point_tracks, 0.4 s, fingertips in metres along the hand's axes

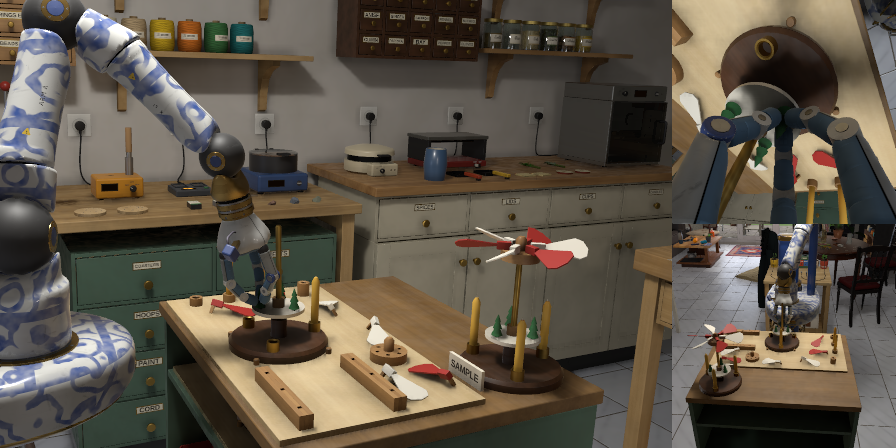R -133 123 1308, 20 93 31, -80 -3 60, 6, tips 0 -12 146, 9 5 146, -10 5 146. Base. Camera 519, 4 -97 -22
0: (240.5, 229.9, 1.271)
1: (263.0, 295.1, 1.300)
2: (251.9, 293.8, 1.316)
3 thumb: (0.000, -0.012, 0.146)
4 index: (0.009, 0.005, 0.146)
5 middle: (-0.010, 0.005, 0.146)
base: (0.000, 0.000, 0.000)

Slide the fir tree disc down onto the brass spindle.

0: (240.4, 231.8, 1.271)
1: (261.7, 296.7, 1.303)
2: (253.1, 295.7, 1.315)
3 thumb: (-0.001, -0.004, 0.142)
4 index: (0.002, 0.003, 0.143)
5 middle: (0.002, -0.004, 0.138)
